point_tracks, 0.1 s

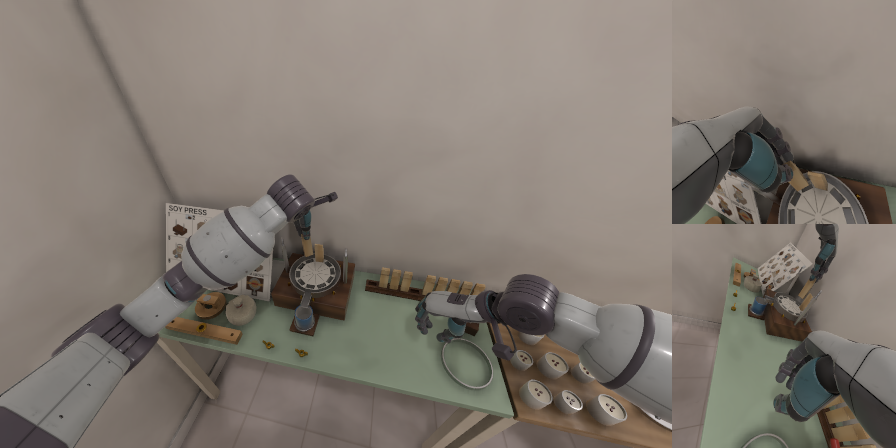R 258 281 633, 0 79 62, -72 -43 55, 19, tips 21 38 153, 34 78 155, 9 77 155. L -101 28 781, 12 73 68, 40 59 -70, 2, tips 22 -46 153, 33 -70 154, 10 -69 155. Base. Head 6 38. Camera 744, 0 -79 -62
0: (446.0, 303.4, 0.559)
1: (440.2, 335.0, 0.622)
2: (426.3, 325.0, 0.644)
3: (0.021, 0.038, 0.153)
4: (0.034, 0.078, 0.155)
5: (0.009, 0.077, 0.155)
10: (295.0, 202.6, 0.699)
11: (304.8, 233.7, 0.773)
12: (302.7, 229.5, 0.788)
13: (0.022, -0.046, 0.153)
14: (0.033, -0.070, 0.154)
15: (0.010, -0.069, 0.155)
base: (0.000, 0.000, 0.000)
head: (0.106, 0.667)

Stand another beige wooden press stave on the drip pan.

0: (446.1, 303.2, 0.559)
1: (440.4, 334.8, 0.622)
2: (426.3, 324.8, 0.644)
3: (0.022, 0.038, 0.153)
4: (0.033, 0.079, 0.155)
10: (296.9, 210.6, 0.717)
11: (306.2, 239.9, 0.791)
12: (304.3, 236.1, 0.805)
13: (0.024, -0.066, 0.146)
14: (0.032, -0.060, 0.150)
15: (0.008, -0.058, 0.149)
